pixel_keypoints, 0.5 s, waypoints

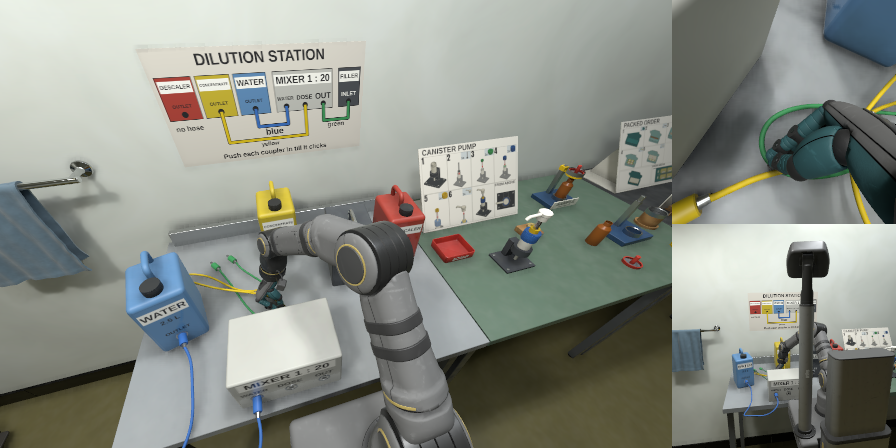R -153 230 716, 45 74 50, -89 39 22, 0, tips 12 36 104, 18 40 105, 7 41 104. Base. Camera 658, 0 -76 -65

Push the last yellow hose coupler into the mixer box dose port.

R440573523467612522460616522t502519491i498489495m498493496 B501500500
